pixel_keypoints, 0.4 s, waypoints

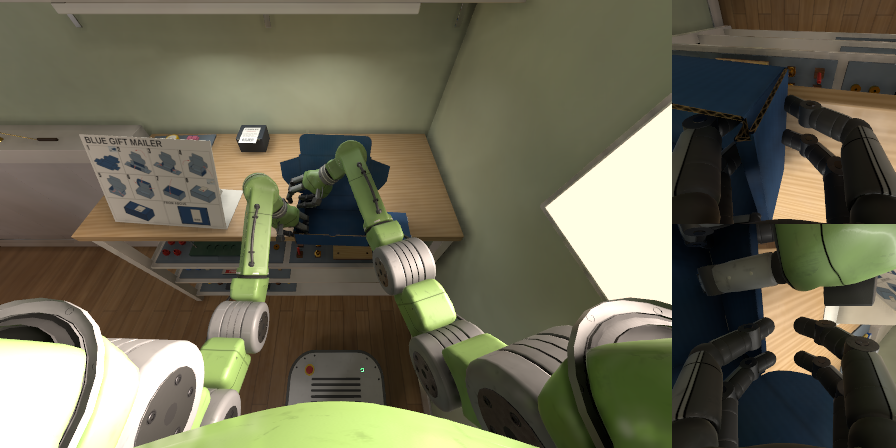R -131 -84 749, -68 36 64, -73 -41 -55, 17, tips 19 -16 146, 18 17 146, -18 17 146, -18 -16 146. L -136 22 777, 20 42 89, -98 10 18, 8, tips 19 6 142, 18 -18 144, -18 -19 144, -18 4 142. Base. Head 0 55. Camera 1540, 0 -57 -82

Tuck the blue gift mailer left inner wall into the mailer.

R481445524461472515456467524t500507500i500494500m500494500r500508500 L444488495456511495461510498t500490495i500523489m500526488r500480489
